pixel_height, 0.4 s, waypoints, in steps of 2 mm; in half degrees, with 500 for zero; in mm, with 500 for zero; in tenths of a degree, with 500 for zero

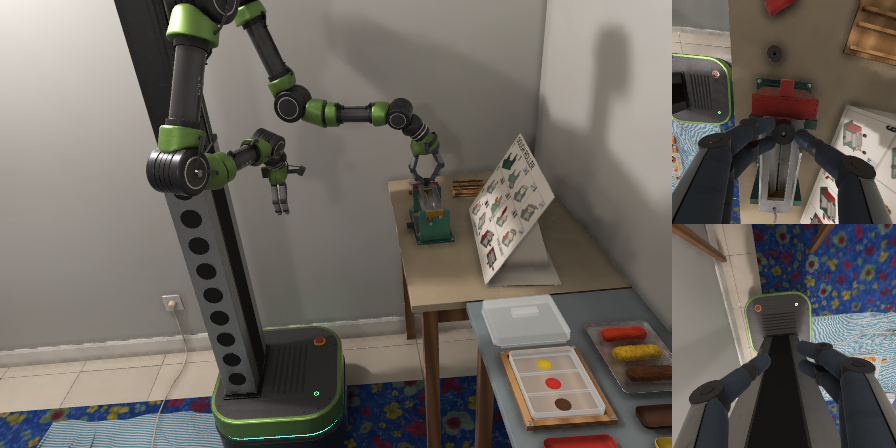R -245 697 1348, -1 100 -4, -2 -4 -100, 28, tips 0 -24 146, 12 22 147, -12 22 147. L 209 715 1477, 1 100 0, 100 -1 -1, 20, tips 0 20 145, 12 -18 147, -12 -16 147. Base. Camera 1659, -6 50 86, 99 12 0

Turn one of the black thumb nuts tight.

R283206481500500500501t500500500i500500500m500500500 L425173478499424500511t500505500i500494500m500493500 B500500500
